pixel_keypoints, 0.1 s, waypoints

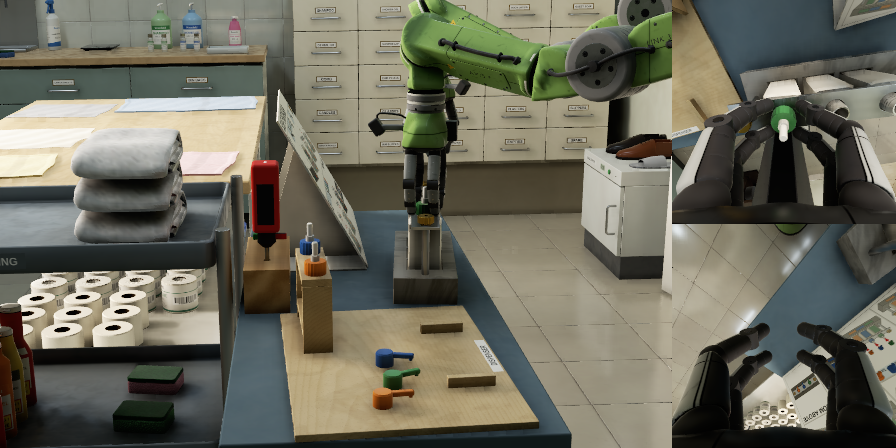R 185 -150 1925, 2 97 26, -70 19 -69, 30, tips 19 -23 146, 18 23 147, -18 23 147, -18 -23 147. L 142 -32 1576, 1 97 25, 23 -25 94, 23, tips 18 19 147, 18 -19 147, -18 -19 147, -18 19 146. Base. Camera 519, -1 -97 -26

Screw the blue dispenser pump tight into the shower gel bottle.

R593292500600381499586387501t500500500i500500500m500500500r500500500 L588357500589465497587472503t500494500i500505500m500506500r500496500 B500500500
